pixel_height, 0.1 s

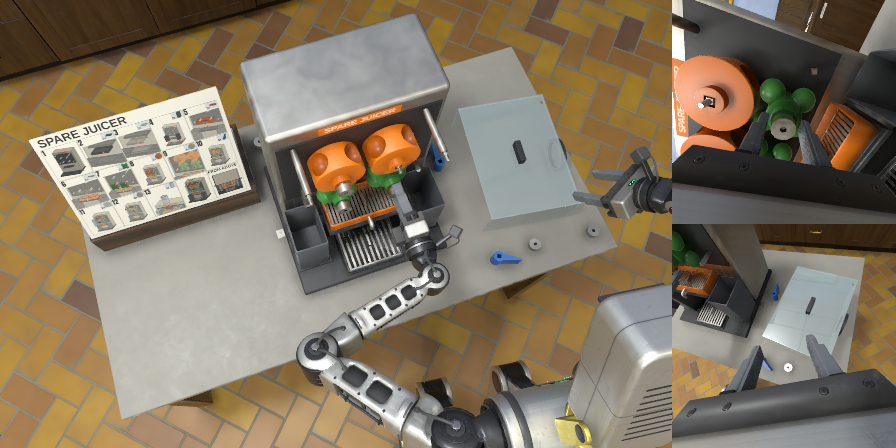R 539 1094 465, -46 76 45, 70 0 72, 60. L 134 1145 469, -32 0 95, 7 100 2, 42. Base. Camera 1430, 0 95 33, 100 0 0

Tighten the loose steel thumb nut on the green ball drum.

R588185336 L397192285519500447500
